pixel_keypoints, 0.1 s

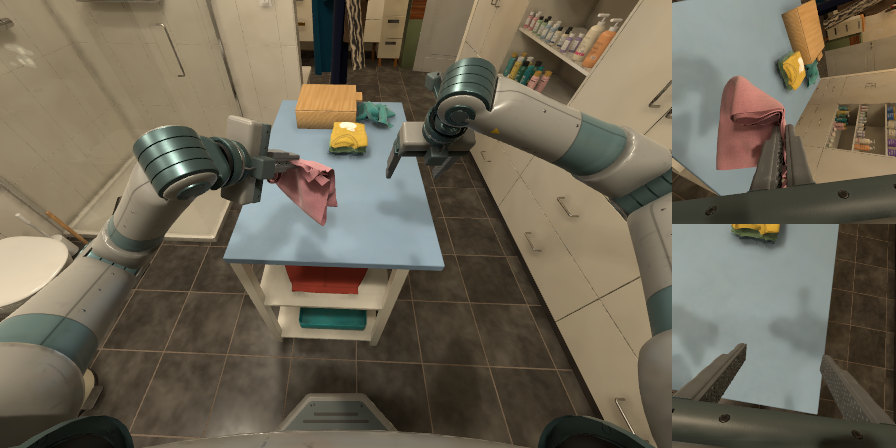R 185 -125 621, 0 24 97, 100 0 0, 103. L -94 -133 541, 37 -24 90, 24 -91 -34, 6. Base. Head 0 50. Camera 638, 0 -64 -77

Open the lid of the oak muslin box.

R593382500550421500600421500 L418406499457393498454415502 B501475521 E499500
